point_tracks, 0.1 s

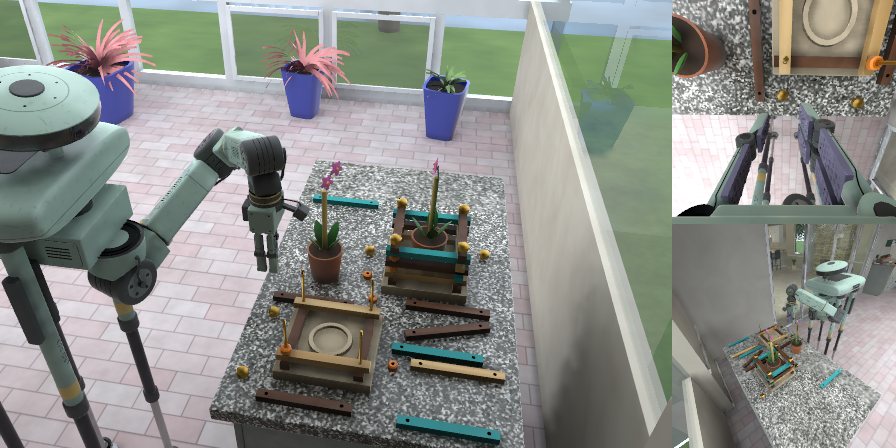R -138 71 1247, 0 81 59, -18 58 -79, 35. Base. Camera 967, 0 -81 -59
0: (265.8, 209.8, 1.177)
1: (273.3, 248.5, 1.269)
2: (266.4, 264.7, 1.226)
base: (0.000, 0.000, 0.000)

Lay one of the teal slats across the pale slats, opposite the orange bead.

0: (262.8, 200.0, 1.224)
1: (269.9, 237.8, 1.317)
2: (263.2, 253.0, 1.274)
